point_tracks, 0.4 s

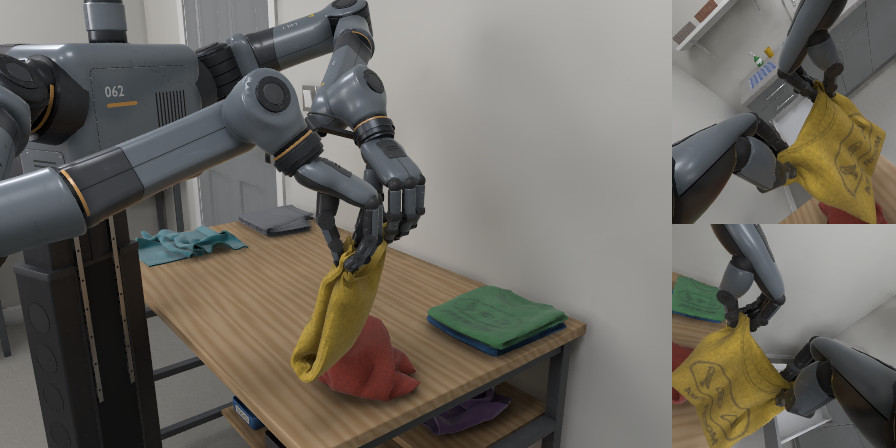R 18 40 748, 1 96 28, 100 0 -4, 1, tips 12 35 123, 24 51 125, 6 54 127, -13 48 121. L 79 9 858, 2 96 29, -53 -24 81, 2, tips 20 -36 123, 24 -57 125, 6 -51 126, -13 -48 121. Base. Camera 1335, -2 -96 -29
0: (348.2, 162.5, 0.715)
1: (340.6, 253.3, 0.749)
2: (356.7, 253.4, 0.748)
3: (0.012, 0.035, 0.123)
4: (0.024, 0.051, 0.125)
5: (0.006, 0.054, 0.127)
6: (-0.013, 0.048, 0.121)
10: (388.5, 149.5, 0.823)
11: (383.3, 227.3, 0.867)
12: (392.1, 230.9, 0.849)
13: (0.020, -0.036, 0.123)
14: (0.024, -0.057, 0.125)
15: (0.006, -0.051, 0.126)
16: (-0.013, -0.048, 0.121)
base: (0.000, 0.000, 0.000)

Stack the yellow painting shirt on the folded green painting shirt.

0: (348.4, 161.5, 0.717)
1: (340.9, 252.2, 0.750)
2: (356.2, 252.2, 0.750)
3: (0.023, 0.078, 0.100)
4: (0.022, 0.024, 0.111)
5: (0.006, 0.036, 0.117)
10: (388.6, 149.1, 0.825)
11: (383.7, 227.0, 0.868)
12: (391.8, 230.2, 0.852)
13: (0.023, -0.076, 0.101)
14: (0.022, -0.032, 0.113)
15: (0.006, -0.035, 0.117)
base: (0.020, 0.002, 0.213)
